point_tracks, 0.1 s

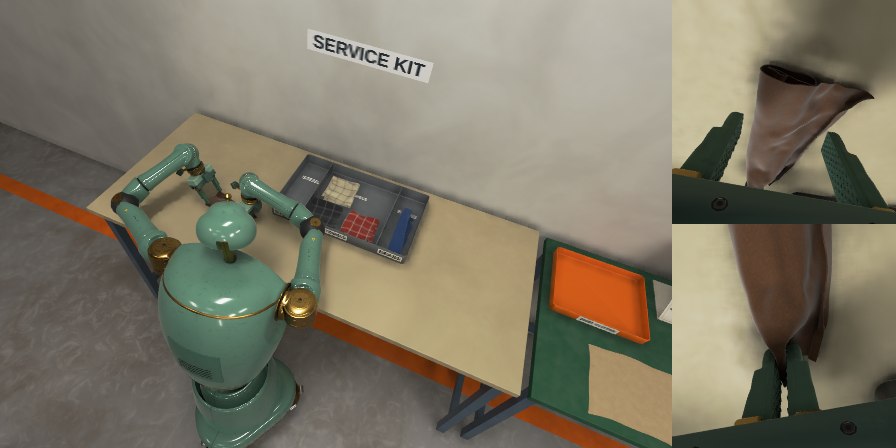R -355 -29 1595, -17 57 80, 41 -70 58, 7. L -518 -124 1622, 29 71 64, 42 -70 58, 70. Base. Camera 1287, 7 -62 -78
0: (249.2, 198.0, 1.499)
1: (247.5, 218.2, 1.587)
2: (251.1, 213.7, 1.603)
10: (197.3, 171.0, 1.545)
11: (218.4, 186.9, 1.648)
12: (205.6, 200.7, 1.595)
base: (0.000, 0.000, 0.000)

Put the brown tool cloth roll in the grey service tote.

0: (250.7, 197.2, 1.491)
1: (247.0, 216.8, 1.580)
2: (250.6, 212.2, 1.596)
10: (201.9, 173.7, 1.541)
11: (222.6, 189.6, 1.644)
12: (209.8, 203.5, 1.591)
